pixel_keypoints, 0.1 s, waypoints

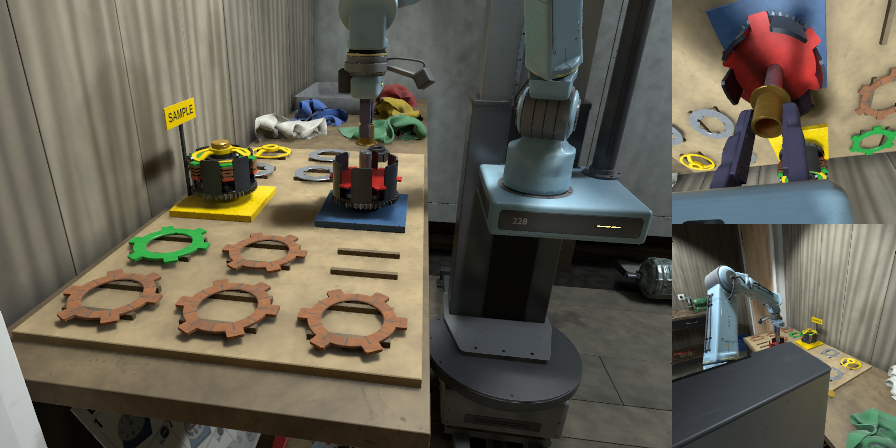R 48 -155 781, 0 91 41, -17 40 -90, 25. Base. Camera 343, 0 -91 -41

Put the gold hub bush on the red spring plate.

R530251504529362501527371506
